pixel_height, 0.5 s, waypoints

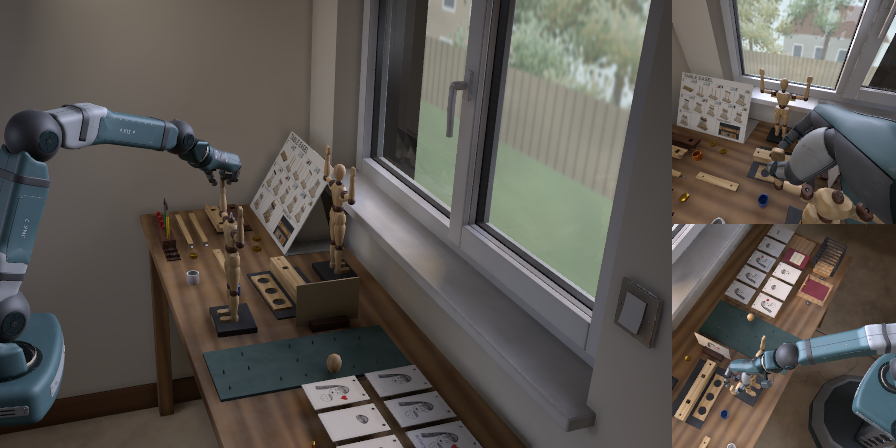R -258 655 1812, -15 81 57, 96 -1 28, 10, tips 15 29 124, 15 65 125, 6 43 69. Base. Camera 1004, 1 39 92, 100 -4 0

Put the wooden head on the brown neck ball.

R229186347500501500518t500488500i500512500m500500504 B500500500
